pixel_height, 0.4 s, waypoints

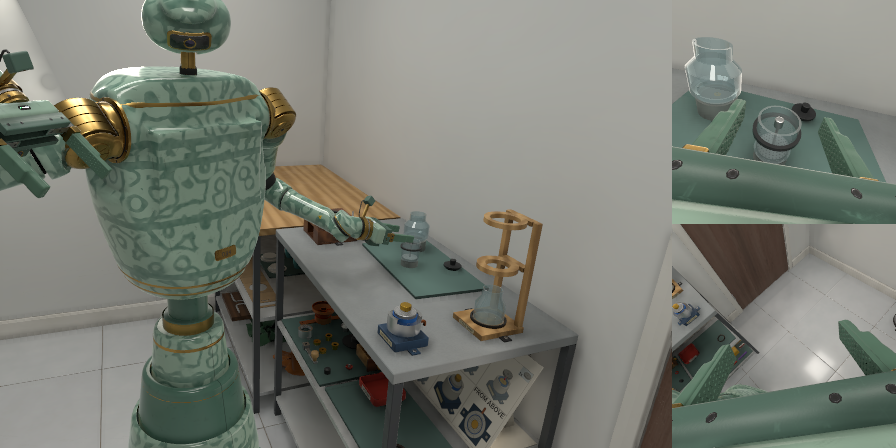R -350 200 690, 73 64 -22, -25 -4 -97, 110. L 233 555 1485, 91 21 37, 38 1 -93, 78. Base. Camera 673, 2 34 94, 100 -5 0

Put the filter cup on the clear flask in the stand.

R071176473 L410241088499500500500 B500500500
